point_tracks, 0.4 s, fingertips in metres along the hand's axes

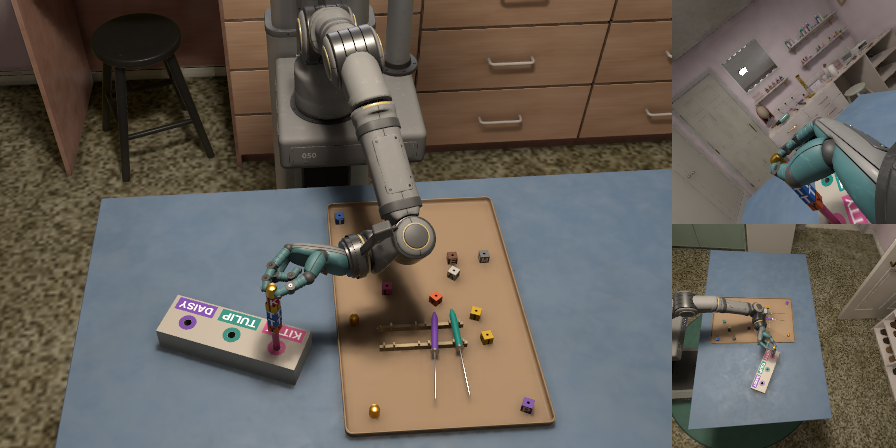R -83 90 1087, -56 62 -56, -83 -40 39, 0, tips 12 32 103, 13 53 106, 6 38 52. Base. Camera 1852, 0 -70 -71
0: (323.7, 233.9, 1.154)
1: (280.6, 291.5, 1.083)
2: (268.7, 285.2, 1.091)
3 thumb: (0.012, 0.032, 0.103)
4 index: (0.013, 0.053, 0.106)
5 middle: (0.006, 0.038, 0.052)
base: (0.000, 0.000, 0.000)

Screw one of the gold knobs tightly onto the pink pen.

0: (321.4, 232.2, 1.155)
1: (280.4, 290.3, 1.083)
2: (268.5, 284.3, 1.090)
3 thumb: (0.016, 0.048, 0.097)
4 index: (0.017, 0.031, 0.095)
